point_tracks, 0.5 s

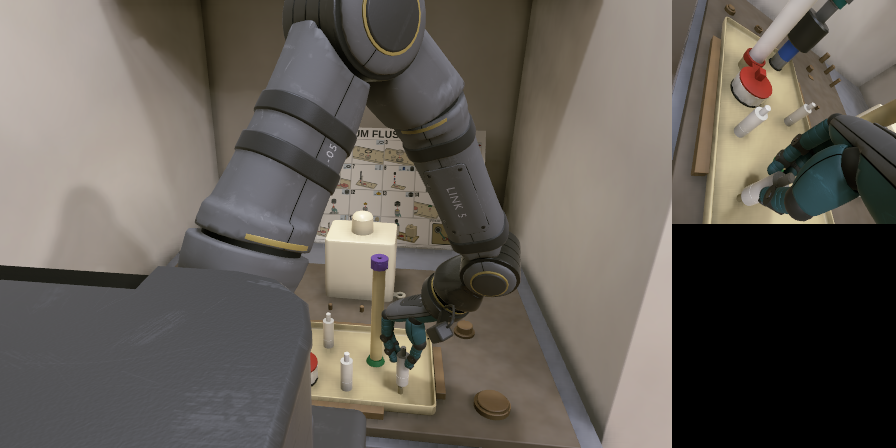R 93 188 692, 0 92 40, -69 -29 66, 11, tips 12 27 104, 18 50 106, 3 52 105. Base. Camera 541, 0 -92 -40
0: (405.5, 282.5, 0.644)
1: (409.7, 361.3, 0.681)
2: (392.3, 350.9, 0.702)
3: (0.012, 0.027, 0.104)
4: (0.018, 0.050, 0.106)
5: (0.003, 0.052, 0.105)
base: (0.000, 0.000, 0.000)

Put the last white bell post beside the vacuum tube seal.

0: (407.2, 286.5, 0.649)
1: (405.7, 363.0, 0.690)
2: (394.8, 356.2, 0.703)
3: (0.013, 0.035, 0.102)
4: (0.017, 0.044, 0.104)
5: (0.004, 0.049, 0.104)
